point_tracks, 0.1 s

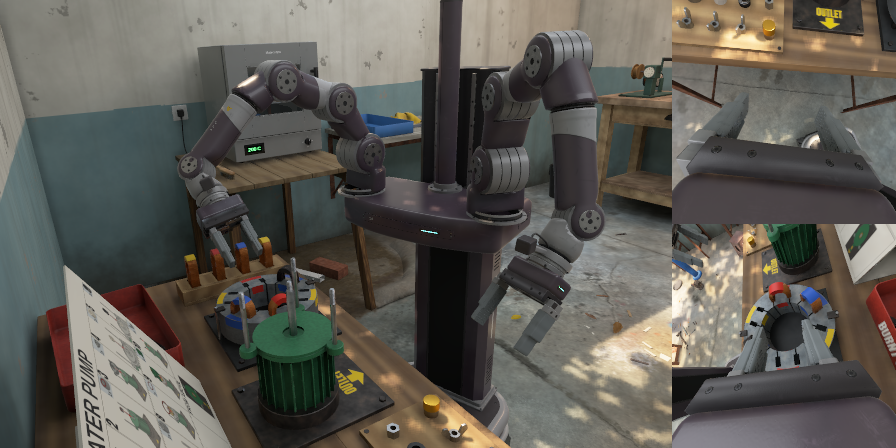R -185 60 965, 52 79 -33, -83 37 -41, 49. L 276 177 801, -57 82 1, -39 -29 87, 94. Base. Camera 532, -5 -94 -35
0: (216.9, 206.6, 1.004)
1: (258.5, 246.2, 0.979)
2: (227.2, 260.0, 0.950)
10: (541.2, 270.2, 0.800)
11: (477.7, 313.9, 0.851)
12: (525.4, 346.7, 0.752)
base: (0.000, 0.000, 0.000)

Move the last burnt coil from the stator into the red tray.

0: (225.4, 205.4, 1.007)
1: (270.1, 243.5, 0.995)
2: (241.7, 257.0, 0.955)
10: (541.3, 270.1, 0.800)
11: (477.8, 313.8, 0.851)
12: (525.5, 346.6, 0.752)
